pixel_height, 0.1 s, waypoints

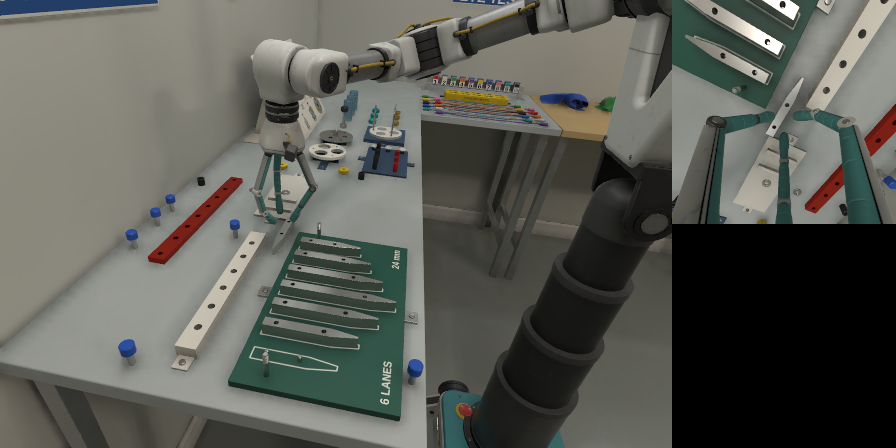R -84 423 688, -1 100 0, -98 -1 22, 32, tips 0 -23 200, 20 11 199, -19 11 199. Base. Camera 473, 4 54 84, 100 -7 0

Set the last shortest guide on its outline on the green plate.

R282215049500500499501t500500500i501500500m499500500 B500500500
